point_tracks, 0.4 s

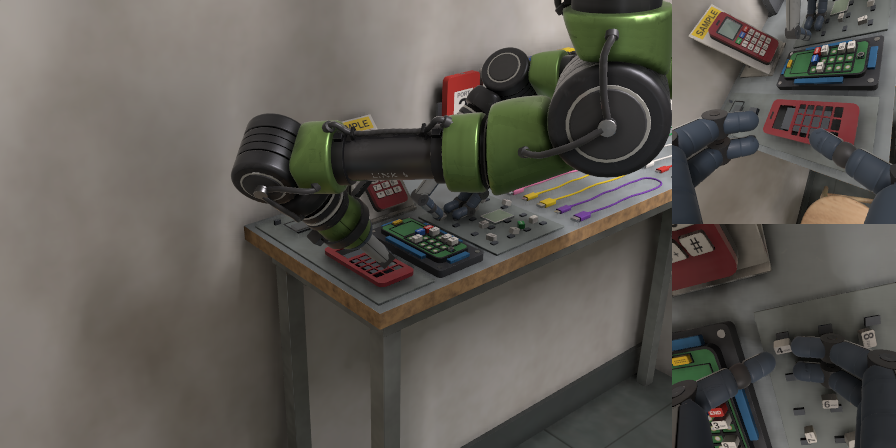R 171 -10 1253, -12 86 50, 87 -15 47, 13, tips 0 -16 129, 12 14 130, -12 14 130. L 26 3 1052, 20 11 97, 69 68 -22, 40, tips 0 29 130, 12 -28 131, -12 -28 131. Base. Camera 534, -3 -90 -42
0: (458.8, 147.7, 1.193)
1: (435.0, 218.1, 1.245)
2: (451.6, 215.0, 1.261)
3: (0.000, -0.016, 0.129)
4: (0.012, 0.014, 0.130)
5: (-0.012, 0.014, 0.130)
10: (336.2, 214.8, 0.935)
11: (370.7, 241.2, 1.045)
12: (338.7, 209.9, 1.058)
13: (0.000, 0.029, 0.130)
14: (0.012, -0.028, 0.131)
15: (-0.012, -0.028, 0.131)
base: (0.000, 0.000, 0.000)

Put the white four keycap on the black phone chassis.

0: (458.9, 148.7, 1.193)
1: (438.3, 218.5, 1.249)
2: (448.8, 216.5, 1.258)
3: (0.000, -0.009, 0.129)
4: (0.012, 0.008, 0.131)
5: (-0.012, 0.006, 0.130)
10: (336.2, 214.8, 0.935)
11: (370.8, 241.3, 1.045)
12: (338.8, 210.0, 1.058)
13: (0.000, 0.030, 0.130)
